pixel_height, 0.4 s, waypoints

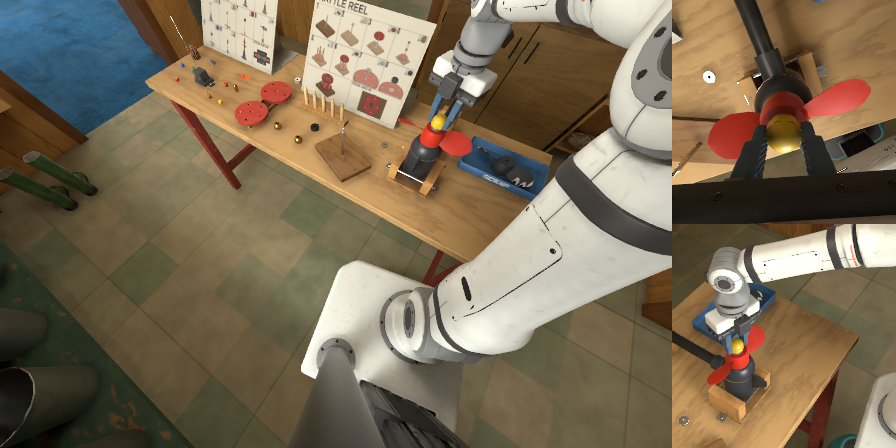R 250 376 455, 0 100 0, 65 0 -76, 32. Camera 602, 0 90 43, 100 0 0

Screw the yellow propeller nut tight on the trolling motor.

R440118225499610499468
